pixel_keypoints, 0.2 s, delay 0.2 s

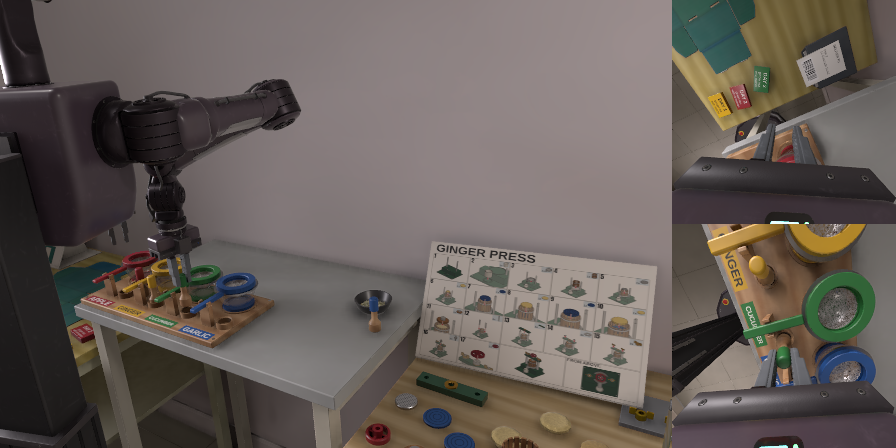R -368 131 1274, 7 94 33, 67 -29 68, 18. L -638 45 1572, 7 94 33, 88 -21 42, 24. Base. Camera 636, -7 -94 -33

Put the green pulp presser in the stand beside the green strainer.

R339512500342586503352579497 L276463500292519500277524500 B500500500
